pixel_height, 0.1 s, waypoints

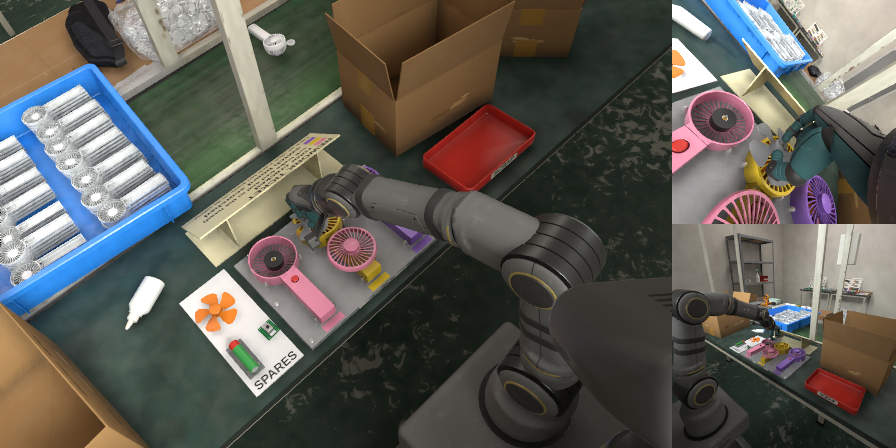R -137 836 577, -6 100 5, -70 -7 71, 9, tips 16 24 91, 15 52 91, 6 38 52. Base. Camera 922, -8 83 56, 100 10 0

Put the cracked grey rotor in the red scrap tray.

R381176087500491499491t503523488i505480485m500500500 B500500500
